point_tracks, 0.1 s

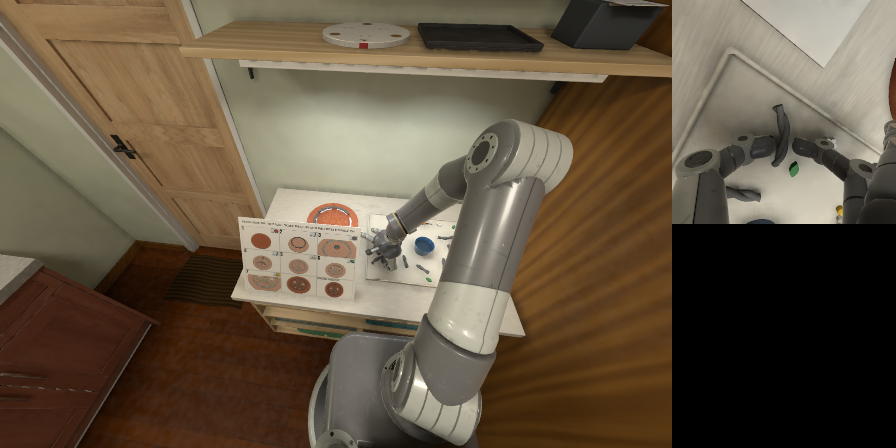R 190 142 952, -7 52 85, -40 -80 45, 19, tips 0 -23 158, 30 124 157, 0 20 160, -30 124 157. Base. Camera 1702, 0 -63 -77
0: (387.2, 243.9, 0.850)
1: (382.0, 260.4, 0.943)
2: (377.5, 252.4, 0.961)
3: (0.000, -0.023, 0.158)
4: (0.030, 0.124, 0.157)
5: (0.000, 0.020, 0.160)
6: (-0.030, 0.124, 0.157)
base: (0.000, 0.000, 0.000)

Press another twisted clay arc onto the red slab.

0: (387.2, 243.9, 0.850)
1: (382.1, 260.4, 0.943)
2: (377.5, 252.3, 0.961)
